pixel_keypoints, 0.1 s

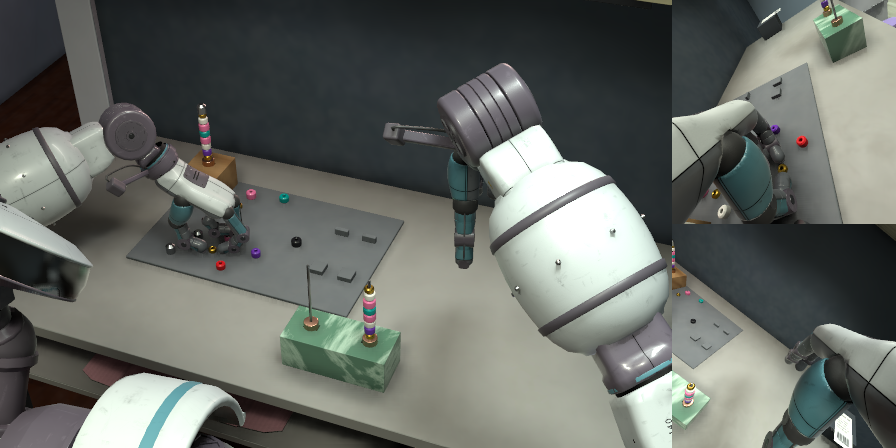R 171 -7 1250, 3 79 61, 26 -60 76, 119, tips 21 -14 152, 30 130 154, 6 130 155. L -205 45 1689, 4 79 61, -99 -2 10, 6, tips 24 -39 133, 26 -77 135, 9 -54 93. Base. Camera 1071, -3 -79 -61

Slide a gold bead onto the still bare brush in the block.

R642368500t500500500i500500500 L369453500372539500383540501t500495500i501505500m500500500
